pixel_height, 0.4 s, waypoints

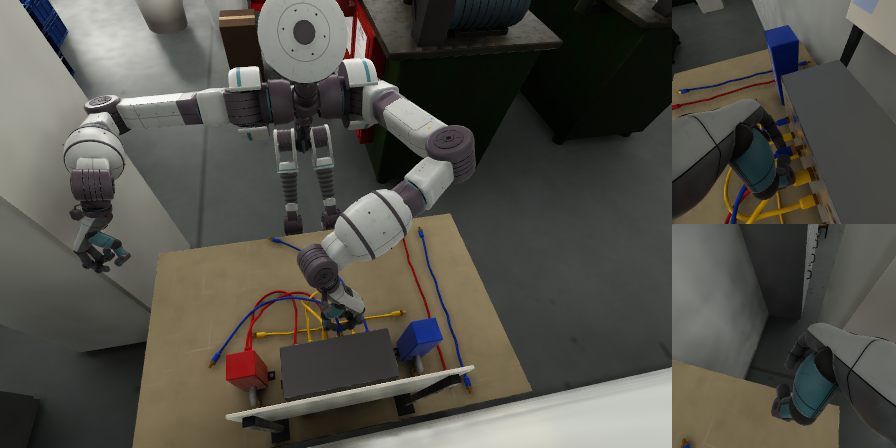R -616 864 415, 44 79 -42, -90 41 -16, 16, tips 24 33 133, 25 84 135, 9 54 93. L 32 931 266, -25 89 -39, -92 -34 -19, 2, tips 26 -41 133, 28 -72 136, 9 -56 78. Base. Camera 1069, 2 83 56, 100 -3 0

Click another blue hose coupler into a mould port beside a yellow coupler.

R115267205500500500501t500499500i500501499m500500500 L338329134500500500498t501488495i502513493m500500499 B500500500
